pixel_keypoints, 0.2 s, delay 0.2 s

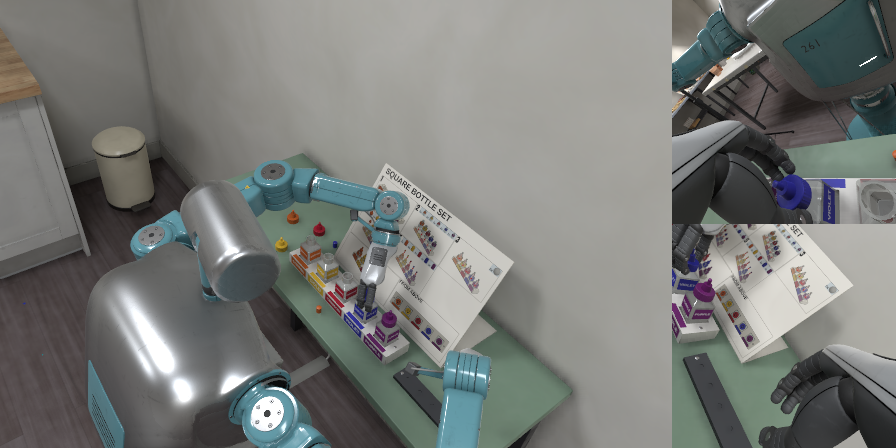R 232 318 1082, -6 75 66, 51 -54 67, 25, tips 15 27 124, 24 67 125, 6 66 125. L 75 167 1316, -6 74 67, 24 -64 73, 39, tips 15 -20 124, 24 -74 125, 6 -74 125. Base. Camera 1092, 6 -75 -66

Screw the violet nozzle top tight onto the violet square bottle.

R633690500614761498625733501t500500500i500500500m500500500 L536551500522592497540620501t500503500i499498500m500498500
